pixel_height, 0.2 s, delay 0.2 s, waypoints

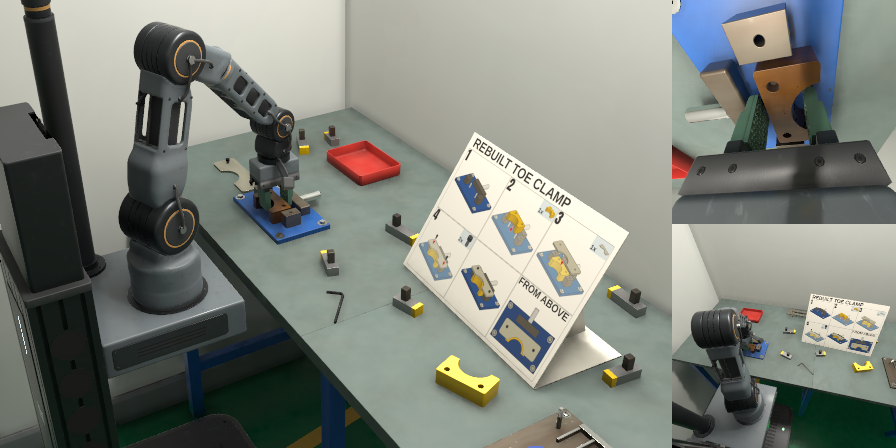R -134 945 1677, 0 100 1, -86 1 -51, 40. Base. Camera 985, 0 51 86, 100 0 0

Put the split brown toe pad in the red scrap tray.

R275199041500501500462 B500500500
